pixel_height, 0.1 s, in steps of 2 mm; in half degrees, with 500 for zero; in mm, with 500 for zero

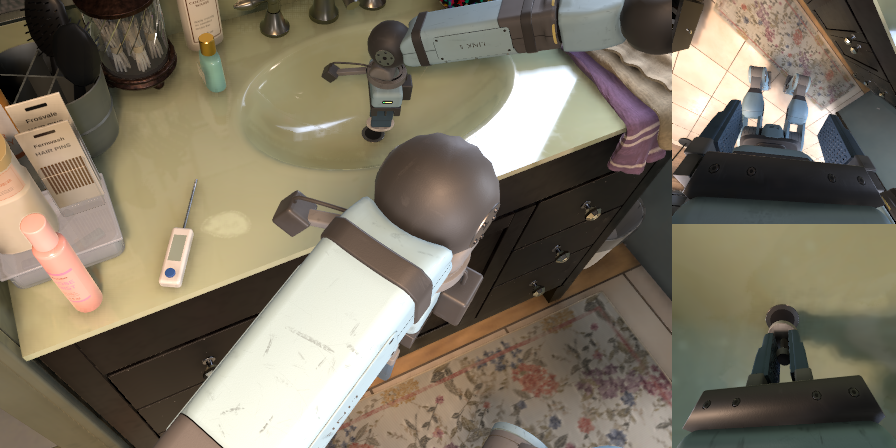R 112 847 797, 0 100 0, -4 0 100, 15. L 72 475 219, 0 100 0, 54 0 84, 94. Camera 1709, 3 84 54, 100 -3 0

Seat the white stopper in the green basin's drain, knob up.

R375120424500500500497 L401310617
